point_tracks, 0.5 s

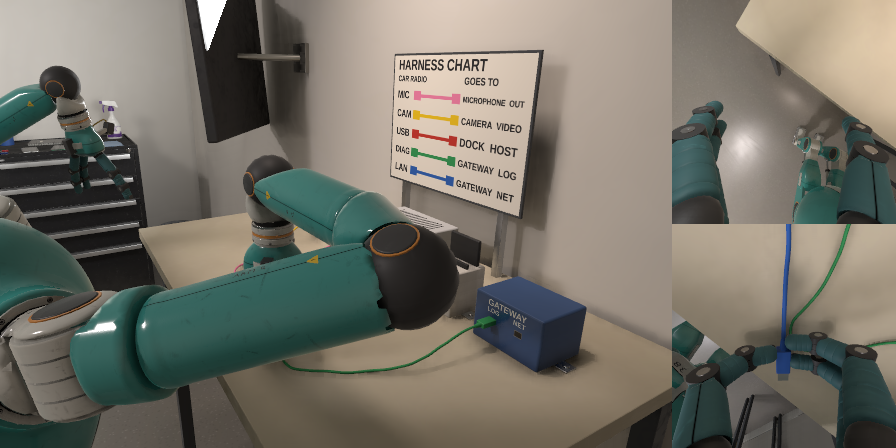R -90 164 740, 0 95 31, 99 4 -13, 8, tips 0 -15 129, 12 9 130, -12 12 131. L -520 -78 1084, 12 85 52, 89 15 -44, 126, tips 0 75 145, 12 -74 147, -12 -74 147. Base. Camera 432, 0 -95 -31
0: (273.1, 257.1, 0.703)
1: (267.1, 329.5, 0.742)
2: (285.3, 330.8, 0.738)
3: (0.000, -0.015, 0.129)
4: (0.012, 0.009, 0.130)
5: (-0.012, 0.012, 0.131)
10: (81.8, 137.7, 1.022)
11: (125.3, 191.9, 1.052)
12: (81.0, 184.3, 1.116)
13: (0.000, 0.075, 0.145)
14: (0.012, -0.074, 0.147)
15: (-0.012, -0.074, 0.147)
base: (0.000, 0.000, 0.000)

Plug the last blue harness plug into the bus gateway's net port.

0: (277.0, 252.6, 0.699)
1: (273.5, 325.9, 0.738)
2: (286.3, 326.8, 0.735)
3: (0.000, -0.005, 0.123)
4: (0.012, 0.002, 0.126)
5: (-0.012, 0.003, 0.126)
10: (81.8, 137.7, 1.022)
11: (125.4, 191.9, 1.052)
12: (81.1, 184.4, 1.116)
